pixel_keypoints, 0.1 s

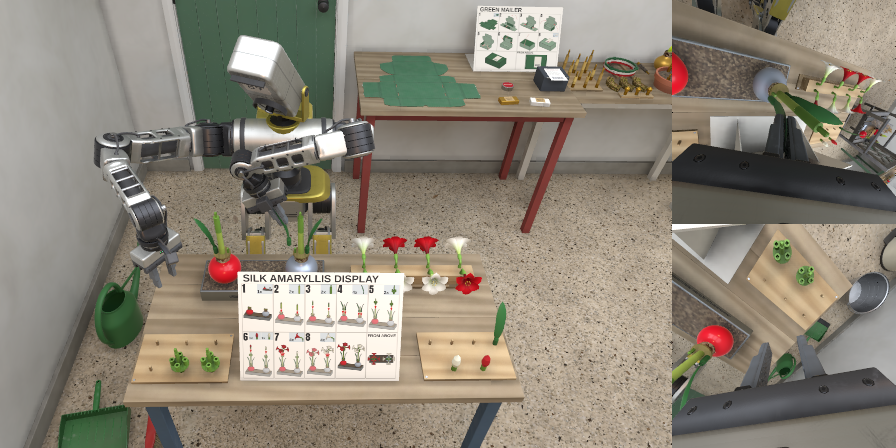R -426 131 1299, -3 73 68, -57 55 -61, 36. L -148 -11 1440, 41 66 63, 91 -32 -26, 4. Base. Camera 1254, 3 -73 -68

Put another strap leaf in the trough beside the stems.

R319526500 L427447501452491501446494500 B500500500
